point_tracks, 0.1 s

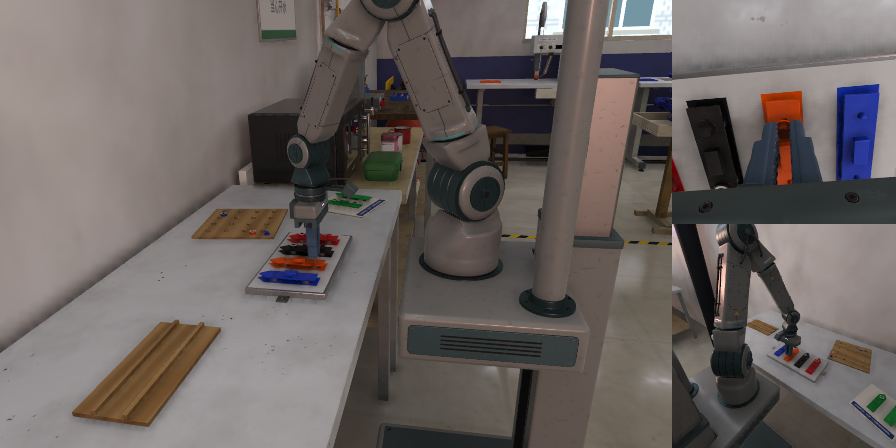R -48 58 1097, 3 93 36, -21 36 -91, 9. Base. Camera 499, -3 -93 -36
0: (310.3, 197.3, 1.054)
1: (314.6, 246.6, 1.111)
2: (311.2, 252.1, 1.084)
base: (0.000, 0.000, 0.000)

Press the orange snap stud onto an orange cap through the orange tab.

0: (310.6, 202.7, 1.059)
1: (314.3, 252.4, 1.111)
2: (312.0, 256.3, 1.092)
